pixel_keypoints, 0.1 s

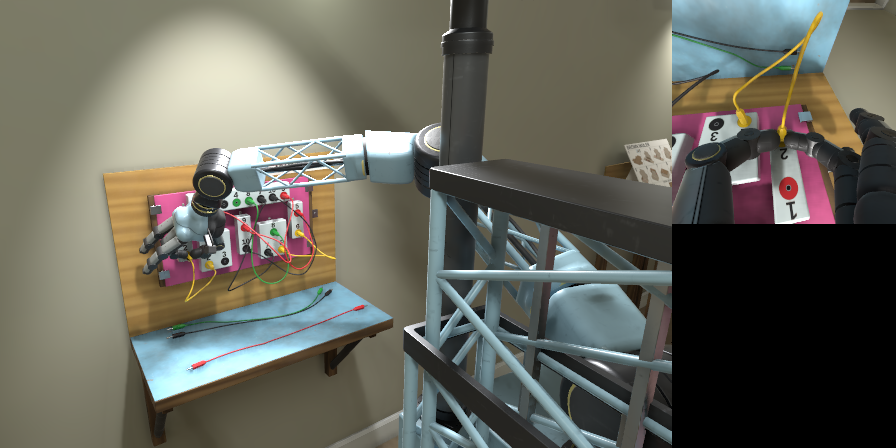R -365 79 1114, -42 66 63, -83 0 -55, 4, tips 0 -17 159, 30 94 176, 0 10 161, -30 94 176. Base. Camera 1342, -1 -96 -29

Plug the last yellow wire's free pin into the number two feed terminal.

R363497502355545500348545504t500514491i500500500m500479486r500500500 B500500500
